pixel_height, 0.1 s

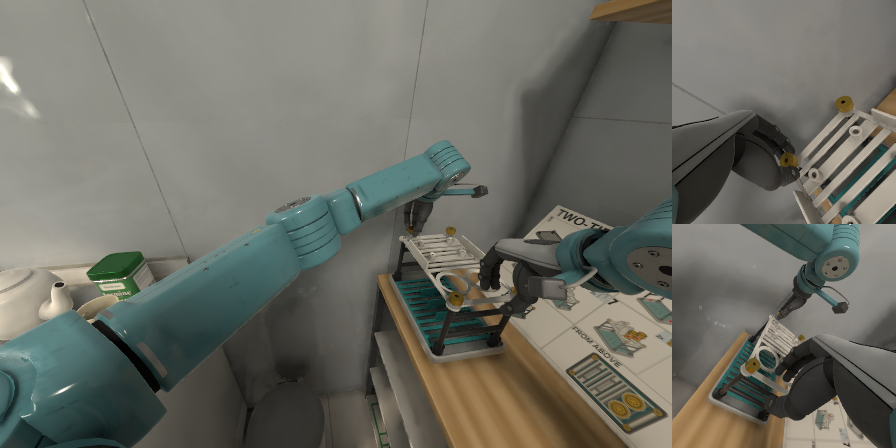R 264 278 262, 2 99 10, 5 -11 99, 32, tips 15 22 124, 24 68 125, 6 69 124. L 207 303 514, 0 100 0, 4 0 -100, 16, tips 14 -30 124, 24 -61 125, 6 -62 125. Base. Head 34 29. Camera 508, 0 49 87, 100 0 0

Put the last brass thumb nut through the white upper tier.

R473288221489494502491t501513498i499496499m500496499 L413227205500500500485t502484495i499508497m500508497 B500500500
